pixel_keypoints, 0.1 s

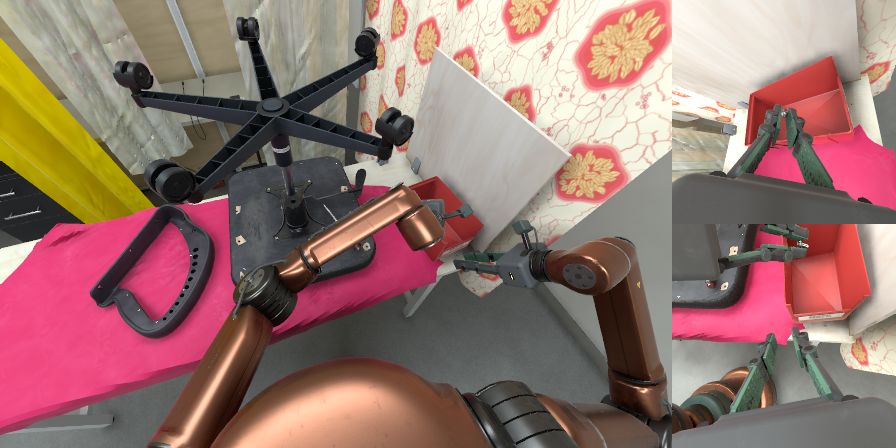R 347 98 716, -36 8 93, 81 -46 35, 28. L 303 -39 786, 48 -19 86, 10 98 16, 10. Camera 797, 0 -57 -82

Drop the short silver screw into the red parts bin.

R675562499624565498637550502 L604486510611481505612471507
